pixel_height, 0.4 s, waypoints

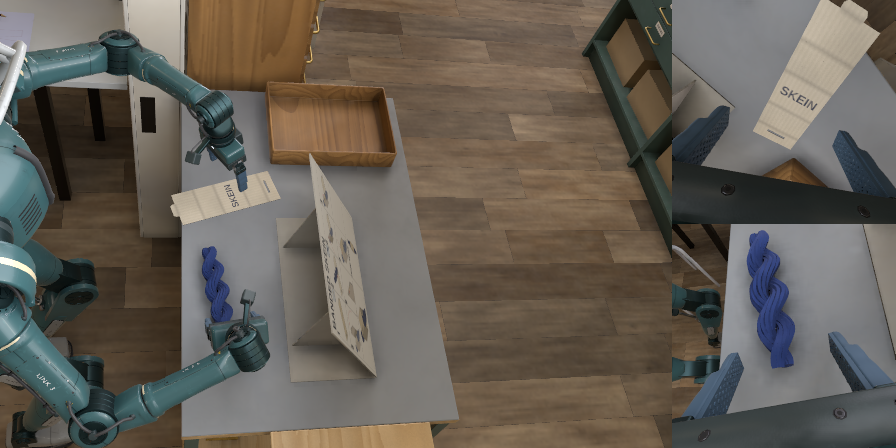R 43 1379 627, -16 76 63, 97 0 25, 86. L 4 1308 967, 19 98 0, -62 12 77, 104. Base. Camera 1448, 16 83 54, 98 -19 0

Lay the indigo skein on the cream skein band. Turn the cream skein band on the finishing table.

R230321065499499499500 L234179067516527499500
